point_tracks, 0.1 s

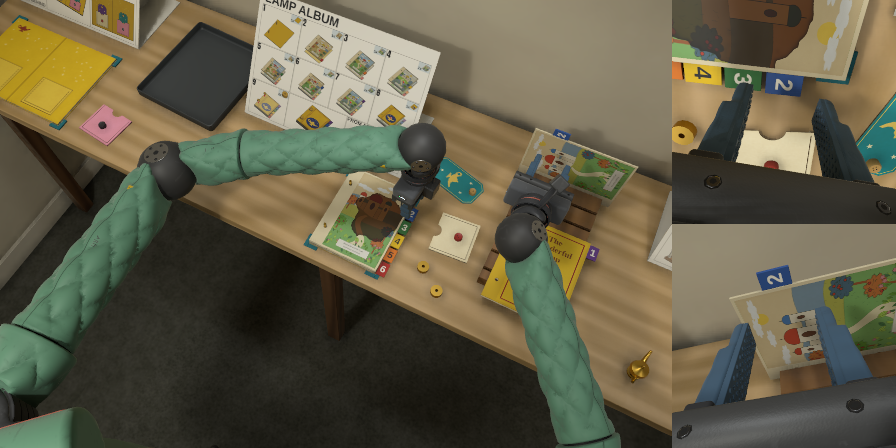R 418 -111 1183, 46 -65 60, 88 41 -23, 46. L 163 -44 1290, 3 46 89, 56 -74 36, 46. Base. Camera 1193, -3 -46 -89
0: (533.5, 205.2, 1.111)
1: (533.7, 159.4, 1.191)
2: (566.5, 172.6, 1.176)
10: (416.6, 172.2, 1.184)
11: (419.6, 191.0, 1.302)
12: (403.6, 213.7, 1.279)
base: (0.000, 0.000, 0.000)

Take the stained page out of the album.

0: (533.3, 205.1, 1.112)
1: (533.6, 159.3, 1.191)
2: (566.3, 172.5, 1.176)
10: (418.2, 177.2, 1.197)
11: (419.5, 194.7, 1.316)
12: (406.5, 218.6, 1.291)
